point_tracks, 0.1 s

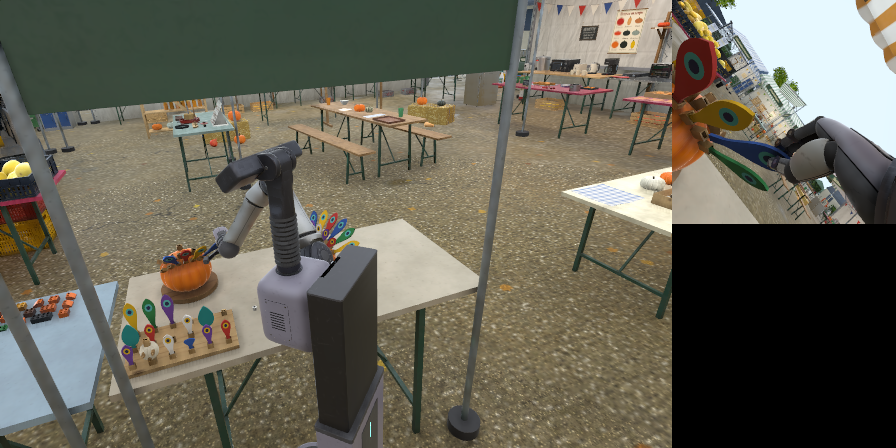R -448 67 1509, -19 37 91, -40 -87 27, 0, tips 13 31 104, 20 43 105, 5 42 105, -8 36 47. Base. Camera 936, -5 -90 -43
0: (216.7, 229.4, 1.400)
1: (220.2, 242.7, 1.506)
2: (218.5, 238.1, 1.511)
3: (0.013, 0.031, 0.104)
4: (0.020, 0.043, 0.105)
5: (0.005, 0.042, 0.105)
6: (-0.008, 0.036, 0.047)
base: (0.000, 0.000, 0.000)

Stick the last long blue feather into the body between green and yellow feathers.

0: (216.7, 229.7, 1.400)
1: (220.2, 242.8, 1.506)
2: (218.5, 238.2, 1.512)
3: (0.015, 0.061, 0.088)
4: (0.016, 0.027, 0.097)
5: (0.004, 0.027, 0.095)
